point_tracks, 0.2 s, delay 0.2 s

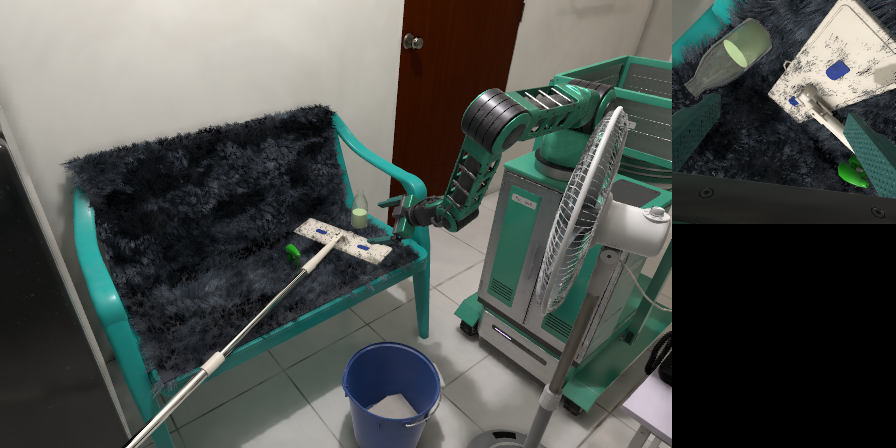R 137 -4 1476, -58 12 81, -29 89 -35, 126. Camera 1331, 0 -85 -53
0: (401.3, 217.2, 1.379)
1: (381.7, 202.8, 1.501)
2: (370.4, 241.7, 1.451)

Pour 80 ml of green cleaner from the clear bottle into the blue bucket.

0: (407.4, 222.5, 1.367)
1: (387.9, 209.7, 1.492)
2: (369.2, 241.9, 1.420)
